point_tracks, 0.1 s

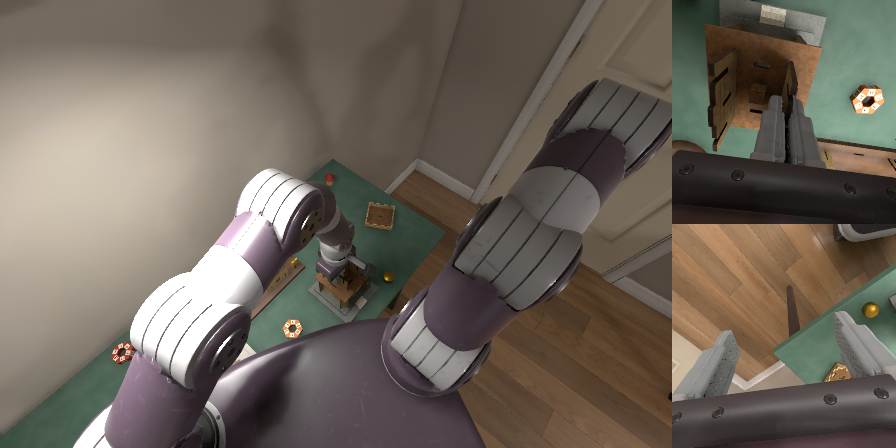R 379 65 786, 0 54 84, -94 28 -18, 94. L 0 137 857, 0 54 84, -66 64 -40, 7. Base. Camera 1748, 0 -54 -84
0: (513.9, 223.0, 0.685)
1: (510.7, 242.7, 0.796)
2: (470.7, 256.7, 0.775)
10: (335.0, 253.9, 0.756)
11: (331.7, 278.3, 0.851)
12: (338.5, 271.0, 0.862)
base: (0.000, 0.000, 0.000)

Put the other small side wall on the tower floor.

0: (514.0, 223.1, 0.685)
1: (510.8, 242.7, 0.796)
2: (470.8, 256.8, 0.775)
10: (334.9, 255.0, 0.761)
11: (332.5, 278.1, 0.858)
12: (337.5, 272.8, 0.866)
